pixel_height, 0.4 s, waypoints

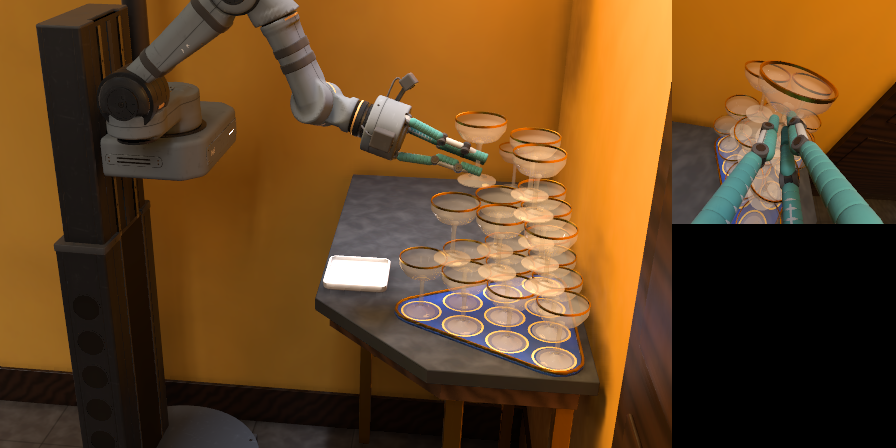R 245 501 1399, 93 28 -23, 11 -83 -54, 15. Base. Camera 801, 0 40 91, 100 -1 0

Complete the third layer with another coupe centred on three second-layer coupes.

R480163300500500500495 B500500500
